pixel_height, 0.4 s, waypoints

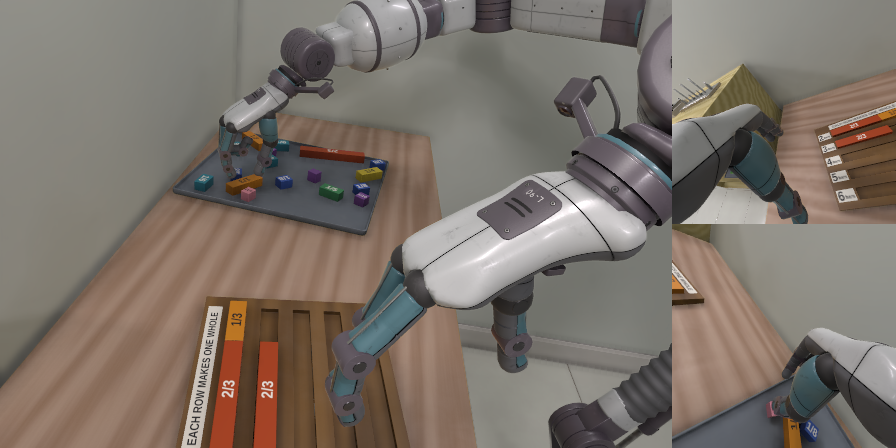R -124 458 937, -2 100 -1, -90 -3 -44, 20, tips 21 30 153, 22 86 154, 9 54 93. L 110 281 275, 0 100 0, 95 0 32, 119, tips 22 14 152, 30 -130 154, 6 -130 154. Base. Camera 543, 7 51 86, 99 -13 0

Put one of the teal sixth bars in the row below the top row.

R241138083501487498499t500500500i500500500m500500500 L434367262
